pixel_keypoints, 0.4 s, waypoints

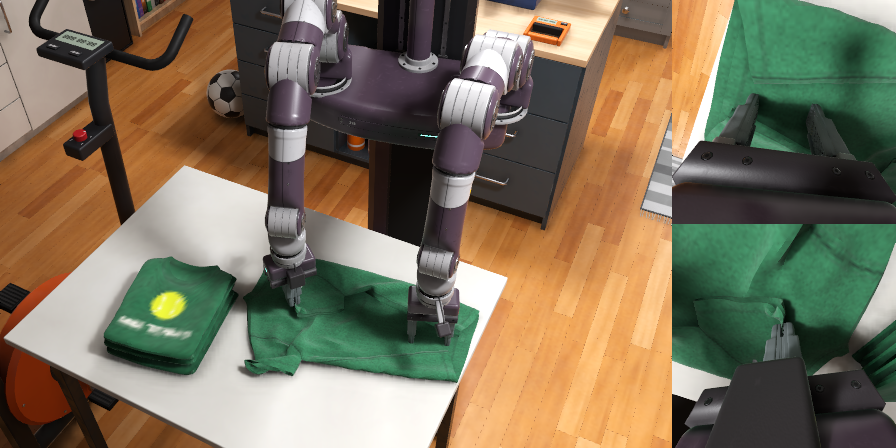R -90 151 1511, 2 71 70, -92 28 -26, 2. L 186 222 1455, 2 72 70, -99 -6 8, 60. Base. Camera 1984, -1 -72 -69

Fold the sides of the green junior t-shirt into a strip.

R450549500458607499450610500 L596606501 B500500500
